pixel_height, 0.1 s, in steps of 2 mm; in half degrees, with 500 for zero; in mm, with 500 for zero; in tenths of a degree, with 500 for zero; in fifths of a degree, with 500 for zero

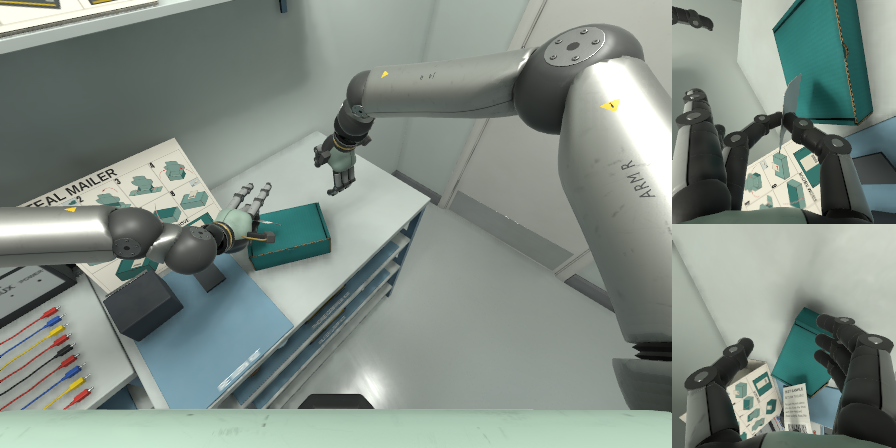R -23 516 573, -28 92 27, 59 38 -71, 70, tips 0 -44 145, 23 43 147, 0 43 146, -23 43 147. L -195 513 408, 15 63 76, -16 77 -61, 0, tips 0 7 143, 23 -87 141, 0 -6 146, -23 -78 145. Base. Head 0 52. Camera 1559, 0 79 61, 100 0 0

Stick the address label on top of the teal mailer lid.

R320174518503490501499t500500500i500500500m500500500r500500500 L265215521512480498501t500491496i500499500m500518490r500500500 B500500500
